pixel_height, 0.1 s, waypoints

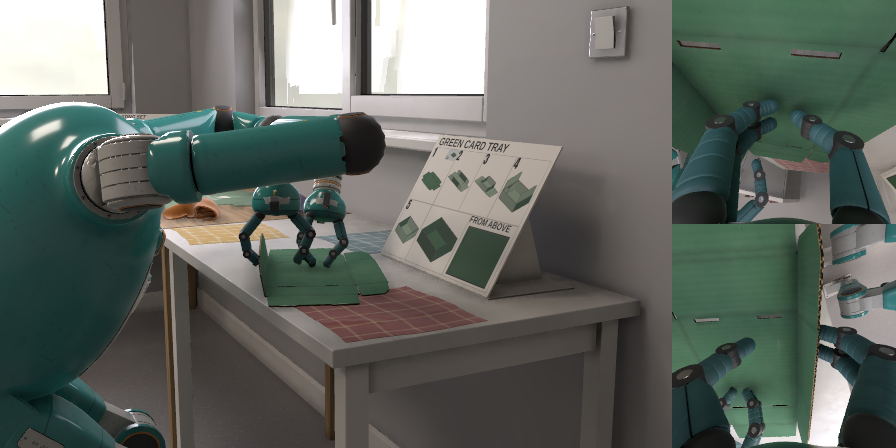R -114 314 1440, -1 100 0, -100 -1 -8, 61, tips 0 -40 138, 12 39 139, -12 39 139. L -36 342 1574, -10 87 -48, 99 13 3, 14, tips 0 16 145, 12 -14 146, -12 -15 147. Base. Camera 365, 0 17 99, 100 1 0

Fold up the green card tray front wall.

R276259051500499500499t500500500i500499500m500498500 L317265009499500505513t500500500i500476506m500500499 B499500500
